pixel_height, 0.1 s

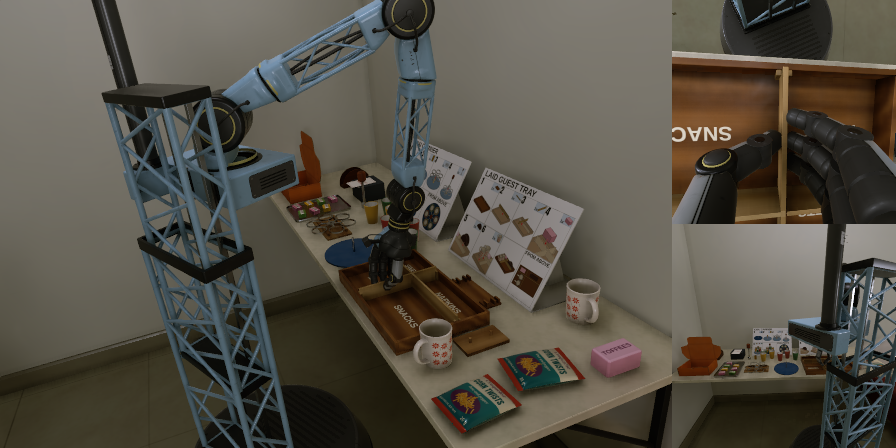R 53 768 1289, -26 96 4, -30 -12 95, 0, tips 0 -13 175, 30 10 178, 0 10 178, -30 11 178. Base. Camera 822, -5 40 91, 99 12 0

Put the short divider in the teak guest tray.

R385280053500500500502t500498500i500501500m500501500r500501500 B500500500
